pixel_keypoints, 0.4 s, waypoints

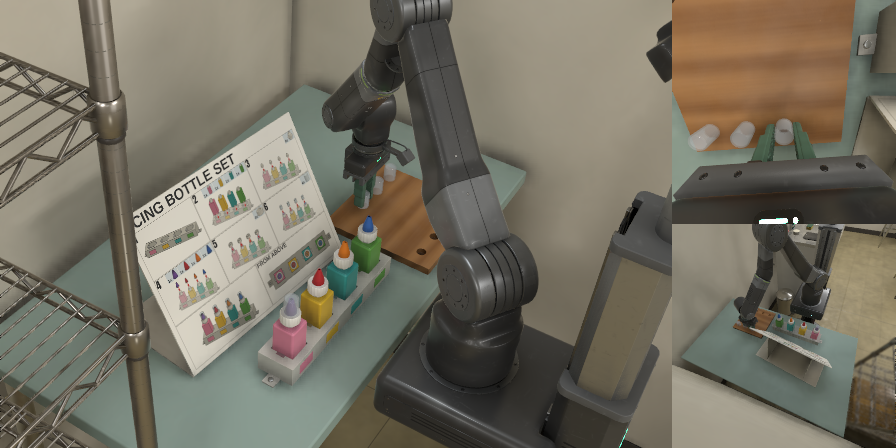R 57 -56 1911, -6 76 65, -52 53 -67, 25. Base. Camera 1242, 6 -75 -65

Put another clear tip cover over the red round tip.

R524372436522444434517451443 B500500500
